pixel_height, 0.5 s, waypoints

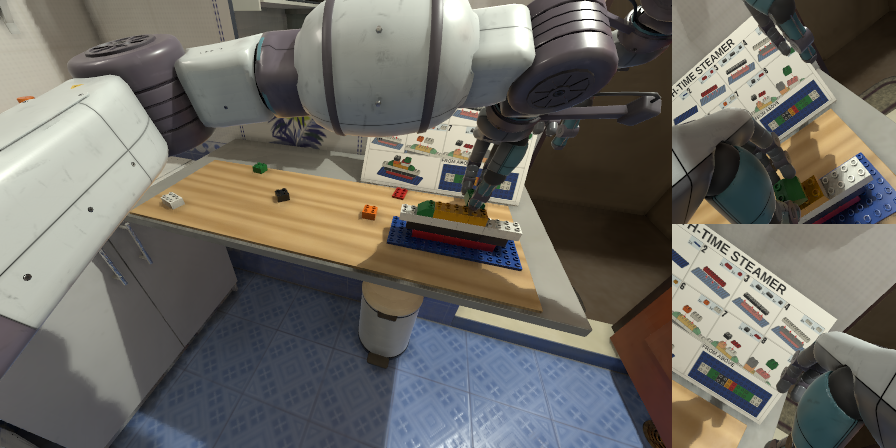R 423 173 515, 0 100 -1, 30 1 96, 59, tips 21 18 153, 34 97 154, 9 97 154. L 256 250 416, -7 100 3, -31 0 -95, 25, tips 22 -34 153, 34 -80 154, 10 -79 154. Base. Head 11 38. Camera 384, 0 61 79, 100 0 0

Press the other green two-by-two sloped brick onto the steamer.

R552131211500500500499t500500500i500500500m500501500 L501199123501503500485t504465487i498516494m498518492 B500500500
